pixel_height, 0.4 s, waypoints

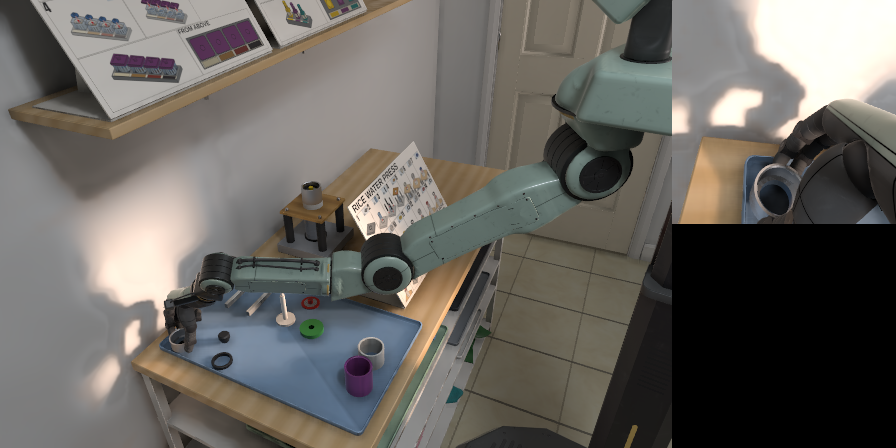R -415 843 878, -21 97 -16, -60 0 80, 54, tips 19 17 149, 31 90 150, 8 91 150, -13 49 80. Base. Camera 877, -3 53 85, 100 6 0

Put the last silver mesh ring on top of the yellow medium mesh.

R180331046500500500482t501514498i499494499m500493499r500500495 B500500500
